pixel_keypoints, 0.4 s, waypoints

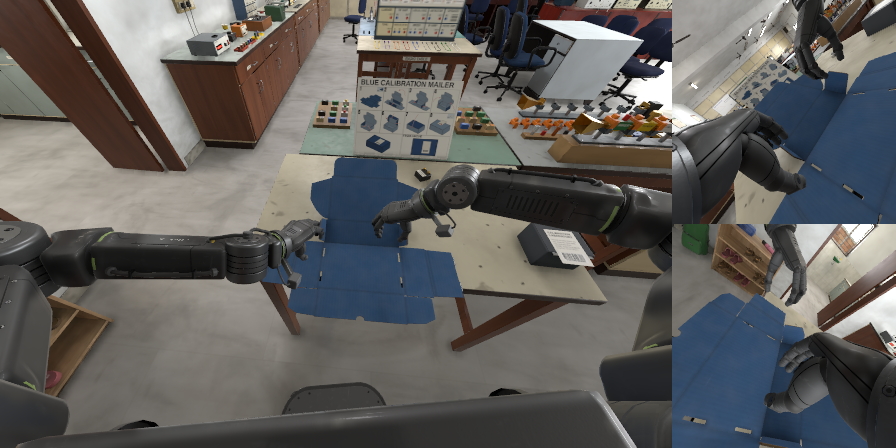R 137 30 566, 2 65 76, -94 -24 23, 39, tips 13 13 105, 18 65 105, 4 65 105, -10 66 102, -23 67 92. L -59 53 556, 17 40 90, -51 82 -27, 52, tips 12 -7 105, 18 -71 105, 3 -72 105, -11 -72 102, -23 -74 92. Base. Head -4 50. Camera 591, 0 -63 -77

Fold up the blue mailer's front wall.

R566469478569525481542515484t500499500i500500500m500500500r500500500l500501500 L460506477470551484484518480i500500500m500500500r500500500l500499500 B414495423
